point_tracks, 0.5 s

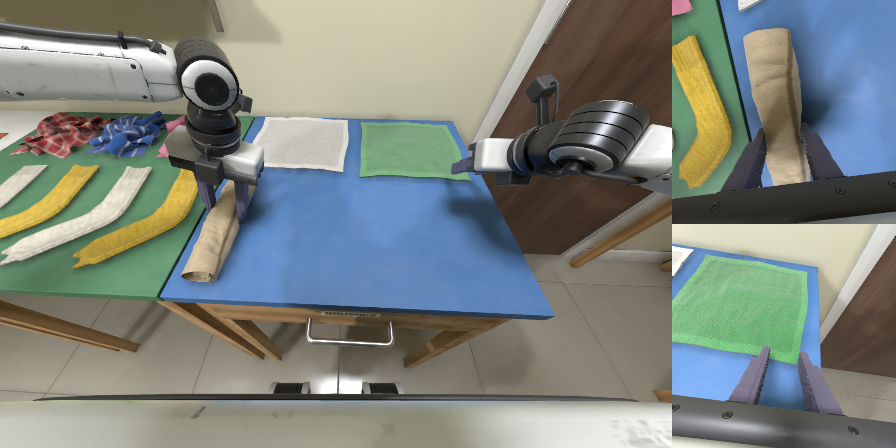R 297 -124 514, 3 -11 99, 100 4 -3, 41. L -222 -22 468, -27 59 76, 96 21 17, 46. Base. Head 0 52. Camera 1178, 0 -62 -78
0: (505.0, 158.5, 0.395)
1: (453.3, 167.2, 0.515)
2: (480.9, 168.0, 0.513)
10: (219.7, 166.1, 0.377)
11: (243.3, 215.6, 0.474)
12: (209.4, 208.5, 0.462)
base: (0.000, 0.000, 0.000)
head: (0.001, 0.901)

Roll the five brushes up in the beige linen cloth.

0: (504.9, 158.5, 0.395)
1: (453.3, 167.2, 0.515)
2: (480.9, 168.0, 0.513)
10: (206.5, 166.2, 0.378)
11: (240.3, 215.0, 0.472)
12: (212.5, 212.0, 0.470)
head: (0.004, 0.901)
